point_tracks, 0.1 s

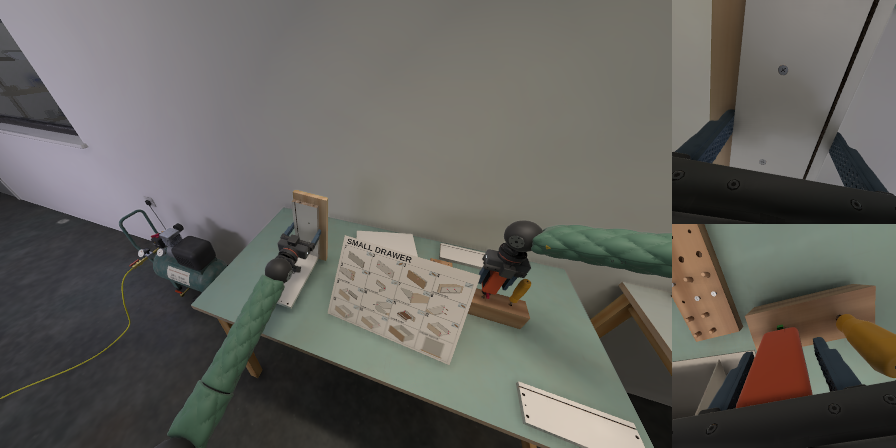R 524 196 791, 0 78 62, 94 22 -28, 64. L -118 21 925, 35 -65 68, -94 -26 23, 100. Base. Camera 802, 0 -78 -62
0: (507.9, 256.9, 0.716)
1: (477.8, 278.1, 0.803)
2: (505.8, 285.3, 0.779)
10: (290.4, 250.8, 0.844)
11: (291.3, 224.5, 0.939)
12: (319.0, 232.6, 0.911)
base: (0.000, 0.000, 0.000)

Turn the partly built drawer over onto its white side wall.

0: (507.8, 256.9, 0.716)
1: (477.7, 278.1, 0.803)
2: (505.8, 285.3, 0.779)
10: (290.3, 252.9, 0.849)
11: (292.2, 227.1, 0.944)
12: (317.5, 233.5, 0.915)
